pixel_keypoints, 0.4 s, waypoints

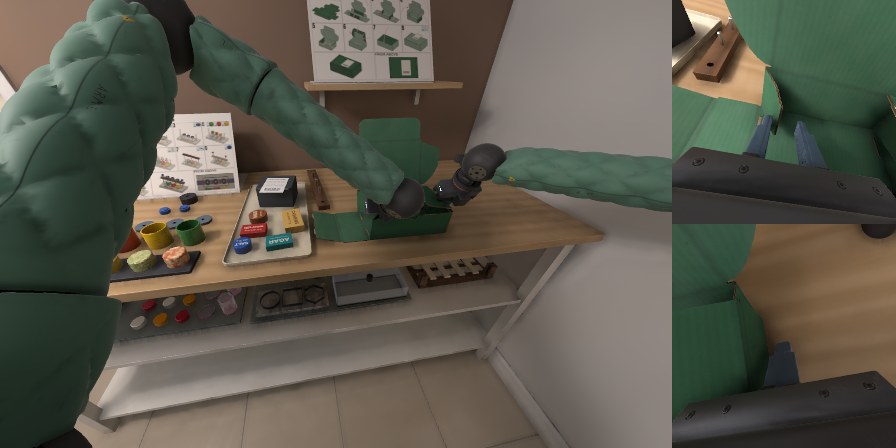R 337 -56 725, -8 44 90, 99 -9 13, 0. L 122 -51 692, -11 2 99, 99 -8 11, 32. Base. Camera 1238, 0 -82 -57

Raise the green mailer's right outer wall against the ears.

R622448514598480512605478513 L553465488548470491529473489 B500500500
